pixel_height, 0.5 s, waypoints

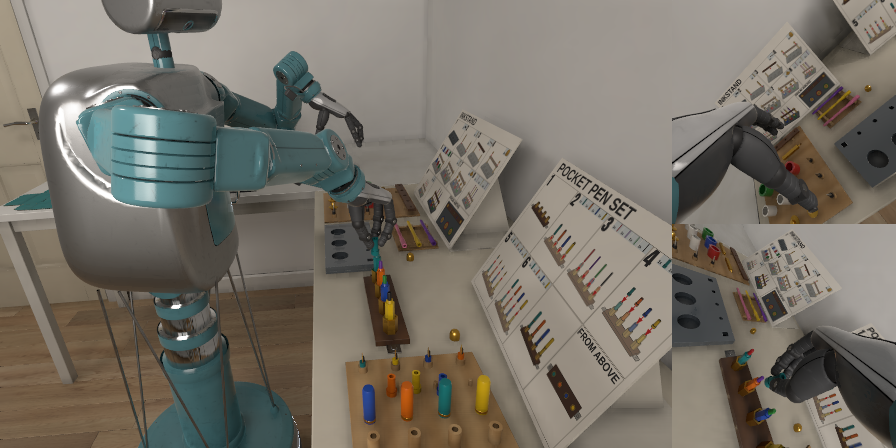R 48 354 726, 6 100 5, 78 -8 62, 3, tips 15 37 124, 24 54 125, 6 55 125. L -14 267 1147, 0 100 0, -100 0 -3, 96, tips 15 12 123, 21 -106 124, 4 -106 125. Base. Camera 492, -3 40 92, 100 7 0

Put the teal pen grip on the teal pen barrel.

R375225135500463500497t500506498i499498499m500497498 L336143225 B500500500
